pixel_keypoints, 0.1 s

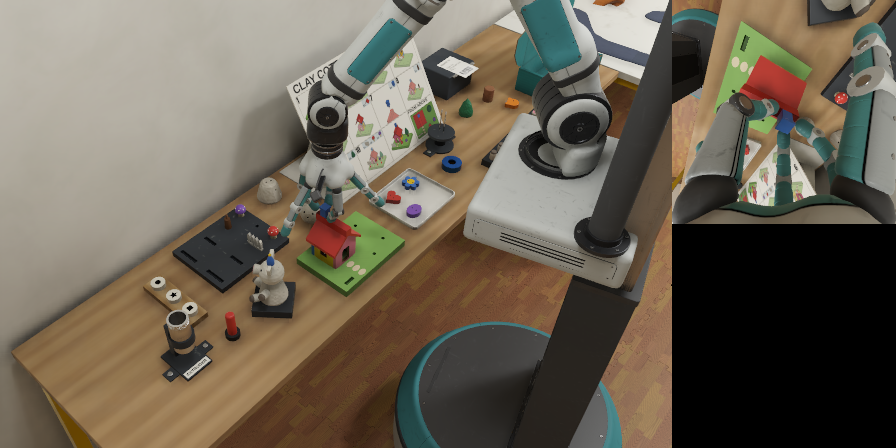R -20 -31 1390, -2 72 70, -43 -64 64, 31, tips 0 -24 147, 101 -33 138, 14 19 147, -14 18 147, -105 -34 136. Base. Camera 1083, 0 -72 -70

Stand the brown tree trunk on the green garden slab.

R490401495493480497484460494t500502500i510496492m499500500r501500500l496499497 B500500500
